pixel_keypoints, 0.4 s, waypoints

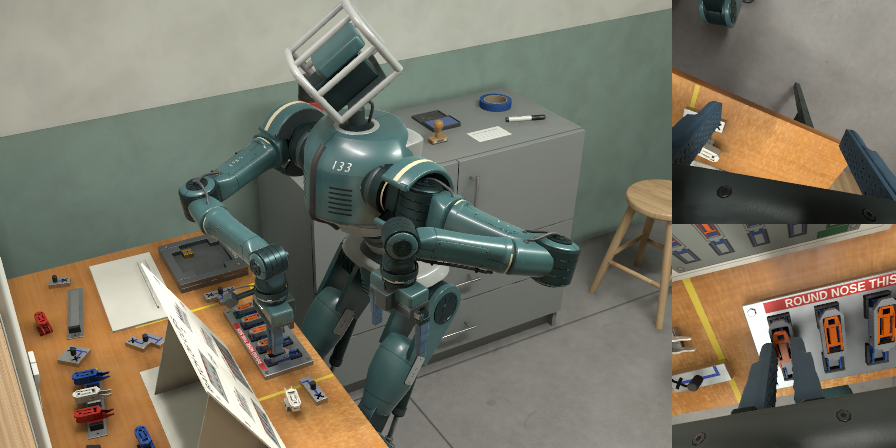R -127 254 1732, 2 86 50, -44 -44 78, 14. L 118 205 1562, 2 86 50, 62 38 -68, 110. Base. Camera 1942, -2 -86 -50

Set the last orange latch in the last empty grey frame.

R435613502441688504437677501 L562582500
